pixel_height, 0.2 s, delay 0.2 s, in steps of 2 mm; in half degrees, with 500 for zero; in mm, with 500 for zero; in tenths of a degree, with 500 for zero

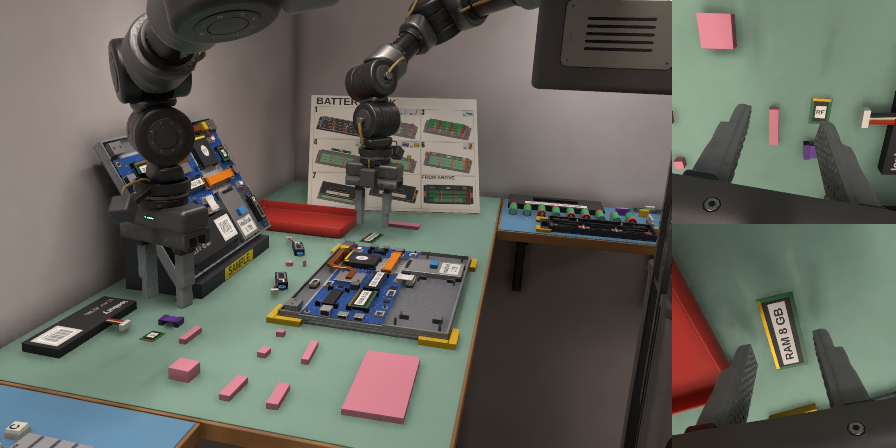R 87 360 1335, 0 100 0, 92 0 -40, 44. L -211 324 806, 0 100 0, -86 0 51, 50. Base. Camera 1222, 1 27 96, 100 -3 0

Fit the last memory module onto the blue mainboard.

R371232417500500500500 L166292449 B500500500
